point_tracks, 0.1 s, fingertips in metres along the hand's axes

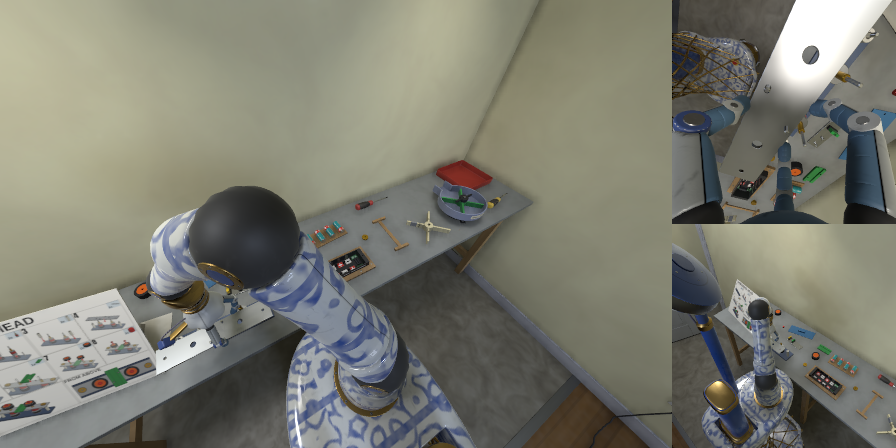R -314 274 612, -1 67 74, -47 -65 59, 71, tips 0 -50 147, 34 20 146, -35 21 146. Base. Camera 803, 0 -67 -74
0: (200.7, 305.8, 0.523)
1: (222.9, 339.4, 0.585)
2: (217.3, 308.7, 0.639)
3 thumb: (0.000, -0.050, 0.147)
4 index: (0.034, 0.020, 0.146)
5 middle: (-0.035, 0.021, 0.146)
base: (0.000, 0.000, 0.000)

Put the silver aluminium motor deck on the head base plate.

0: (200.4, 308.6, 0.529)
1: (221.6, 339.2, 0.594)
2: (217.4, 313.4, 0.640)
3 thumb: (0.000, -0.032, 0.145)
4 index: (0.032, 0.009, 0.144)
5 middle: (-0.031, 0.009, 0.144)
